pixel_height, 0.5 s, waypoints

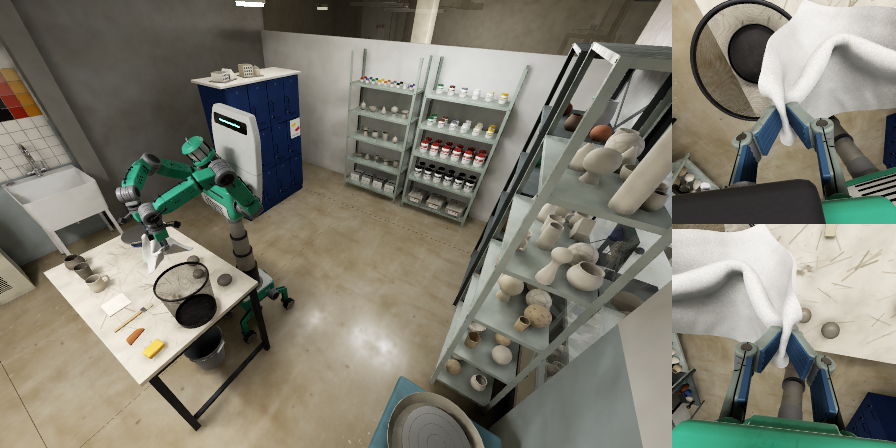R -914 901 1039, 12 99 -10, -76 15 63, 5. L -786 901 932, -12 99 10, -76 -16 63, 6. Base. Camera 1397, 2 62 79, 100 -3 0

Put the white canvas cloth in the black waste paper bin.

R151235467500500500495 L166250467500500500501 B500500500
